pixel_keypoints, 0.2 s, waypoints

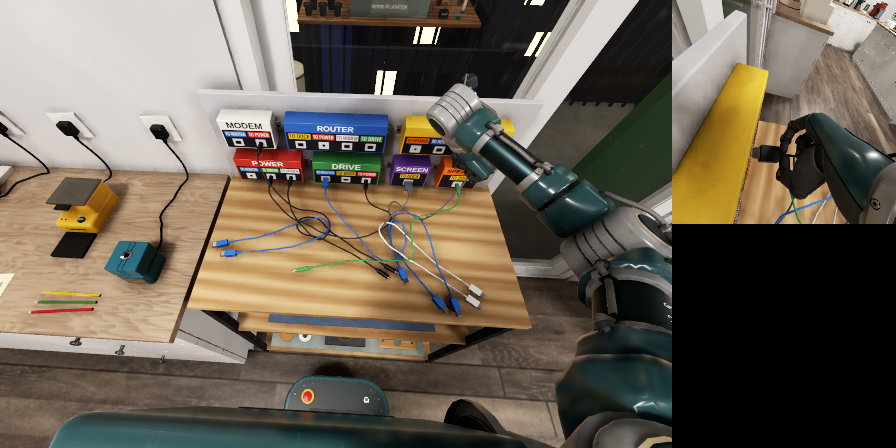R 318 -132 675, 2 25 97, 94 33 -11, 0, tips 15 38 107, 22 51 109, 7 45 62, -10 43 56, -22 42 50. Base. Head 3 57. Camera 666, 0 -54 -84

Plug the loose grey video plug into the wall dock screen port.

R653381499622417500633421499t503507496i498494496r500499500l501500500 B500500500 E499500
